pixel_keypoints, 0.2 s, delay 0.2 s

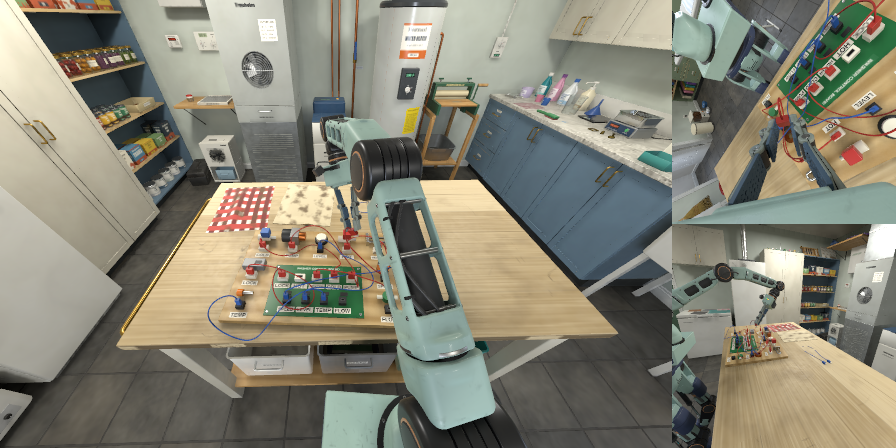R 48 -1 673, 20 97 12, -78 8 62, 21. Base. Camera 673, 0 -74 -68

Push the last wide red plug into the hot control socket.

R488452505495511514489512488 B500500500
